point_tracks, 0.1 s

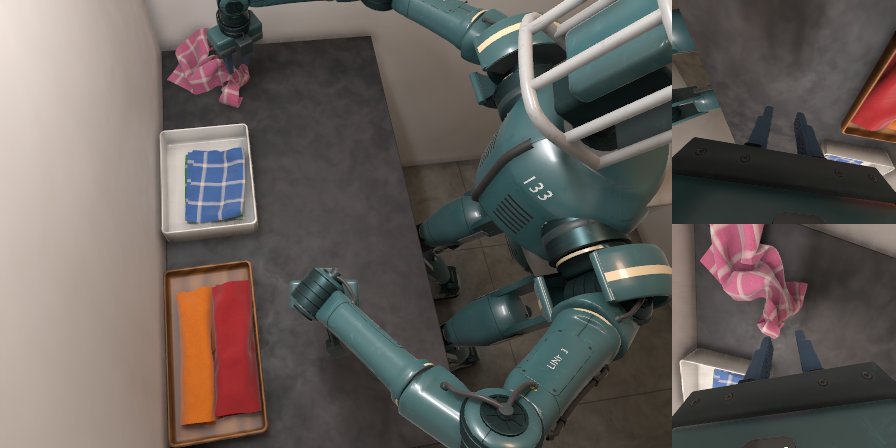R -227 -370 1198, -12 35 93, 79 -53 31, 32. L -12 131 952, 7 14 99, -100 2 6, 31. Camera 1063, 6 -42 -91
0: (233.4, 25.4, 1.086)
1: (226.8, 67.3, 1.190)
2: (246.2, 57.3, 1.206)
10: (322.6, 294.0, 0.834)
11: (314.7, 294.6, 0.954)
12: (342.3, 294.3, 0.951)

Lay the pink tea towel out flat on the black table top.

0: (235.2, 24.4, 1.101)
1: (227.7, 63.8, 1.206)
2: (248.0, 55.6, 1.221)
10: (322.5, 293.8, 0.834)
11: (314.6, 294.5, 0.954)
12: (342.2, 294.2, 0.951)
